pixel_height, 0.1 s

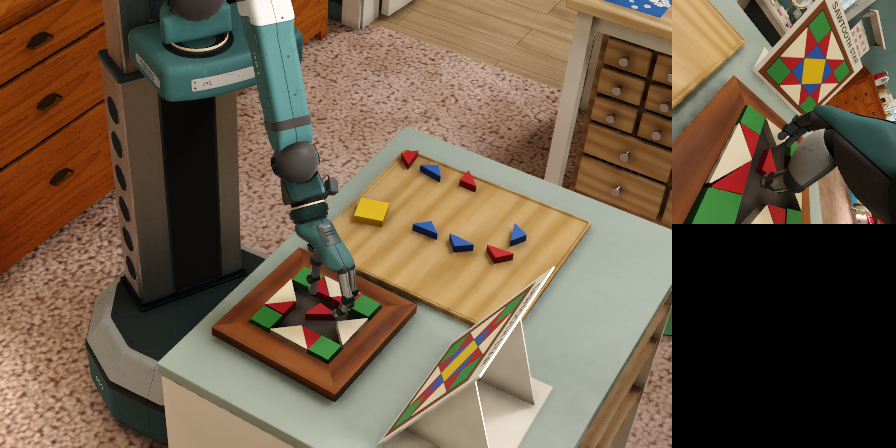R 32 1292 1328, -12 98 -18, 63 -7 -77, 56, tips 15 12 125, 24 83 126, 7 83 125. Base. Camera 1352, 2 65 76, 100 -4 0

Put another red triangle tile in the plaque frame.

R323301061500520482506t500497500i500503500m500503500 B500500500
